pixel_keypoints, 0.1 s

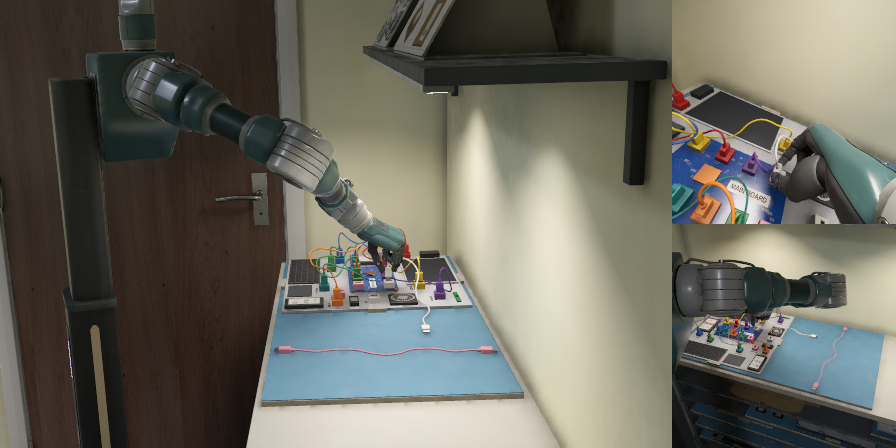R 118 97 1860, 7 86 51, 100 -6 -3, 4, tips 17 33 124, 16 60 125, 7 45 64, -10 42 56, -22 42 51. Camera 593, -3 -97 -23

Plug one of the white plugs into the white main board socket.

R549492506548565498555564499t500511497i502488496m500500499r499501500l500500499
